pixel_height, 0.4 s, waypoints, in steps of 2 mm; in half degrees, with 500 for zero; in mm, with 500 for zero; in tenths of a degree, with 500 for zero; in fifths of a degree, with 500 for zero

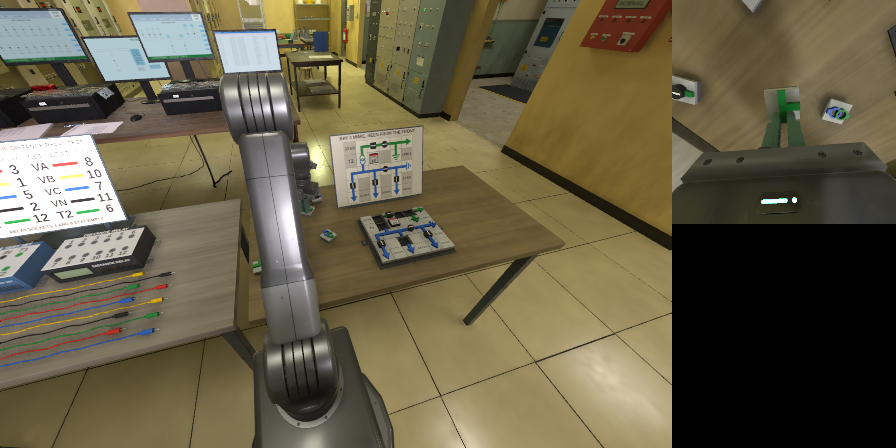R -121 570 685, 0 100 -1, 95 0 -32, 9. Base. Head -16 43. Camera 1469, 0 69 73, 100 0 0

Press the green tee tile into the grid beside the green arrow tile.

R344205449500543500491 B500500500
